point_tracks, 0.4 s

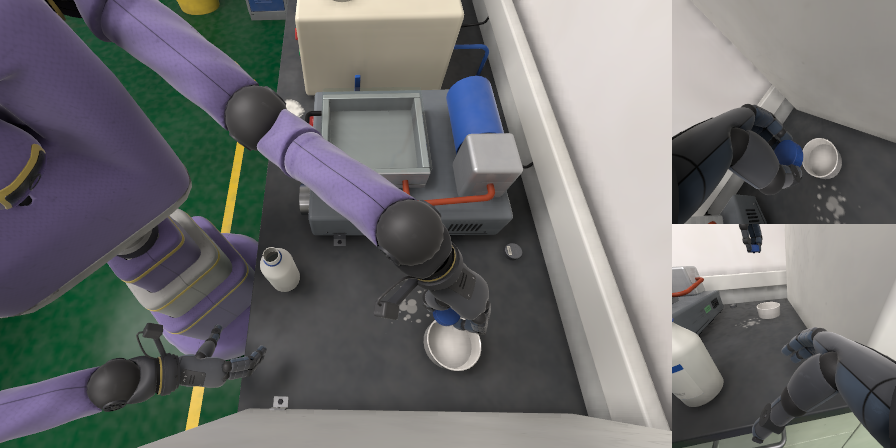R -195 236 635, 34 -23 91, 88 41 -22, 83, tips 17 -11 104, 26 92 107, 7 92 107. L 167 132 483, 2 42 91, -92 -35 19, 29, tips 17 -19 105, 26 -63 106, 7 -63 106. Camera 754, -3 -42 -90
0: (191.5, 383.3, 0.525)
1: (216.1, 329.0, 0.646)
2: (258.2, 354.6, 0.623)
3: (0.017, -0.011, 0.104)
4: (0.026, 0.092, 0.107)
5: (0.007, 0.092, 0.107)
10: (475.5, 292.3, 0.374)
11: (430.0, 304.0, 0.487)
12: (461.7, 317.0, 0.478)
13: (0.017, -0.019, 0.105)
14: (0.026, -0.063, 0.106)
15: (0.007, -0.063, 0.106)

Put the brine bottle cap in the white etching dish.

0: (192.3, 382.2, 0.526)
1: (216.8, 328.2, 0.647)
2: (258.6, 353.5, 0.624)
3: (0.017, -0.011, 0.105)
10: (475.4, 292.2, 0.374)
11: (434.9, 306.0, 0.485)
12: (456.9, 314.9, 0.479)
13: (0.021, -0.046, 0.096)
14: (0.026, -0.044, 0.099)
15: (0.007, -0.053, 0.103)
